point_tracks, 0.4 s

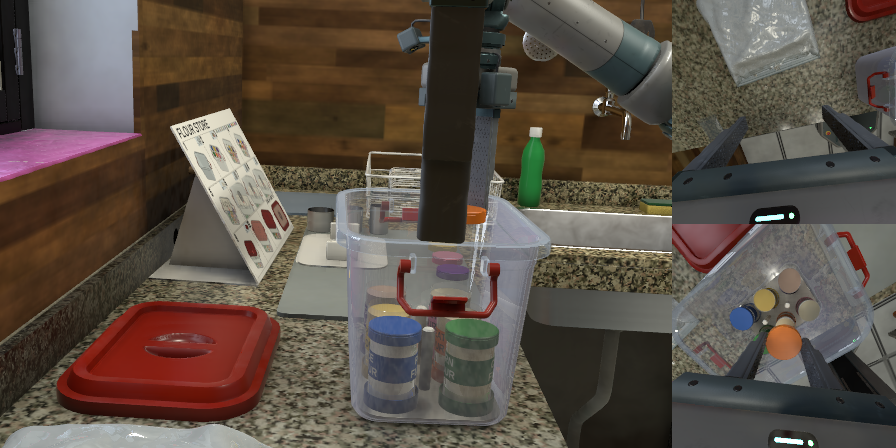R 148 -19 866, -4 98 19, 71 -10 70, 58. L 66 -18 451, -4 97 23, 14 -22 96, 128. Base. Camera 392, 4 -97 -23
0: (467.8, 104.9, 0.843)
1: (439.9, 210.1, 0.838)
2: (478.7, 204.4, 0.893)
10: (456.8, -9.0, 0.424)
11: (441.8, 175.0, 0.522)
12: (441.1, 220.0, 0.380)
base: (0.000, 0.000, 0.000)

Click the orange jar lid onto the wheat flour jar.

0: (467.1, 167.1, 0.875)
1: (445.3, 268.2, 0.857)
2: (478.1, 265.1, 0.906)
10: (456.3, -8.9, 0.424)
11: (441.5, 175.0, 0.523)
12: (440.7, 219.8, 0.380)
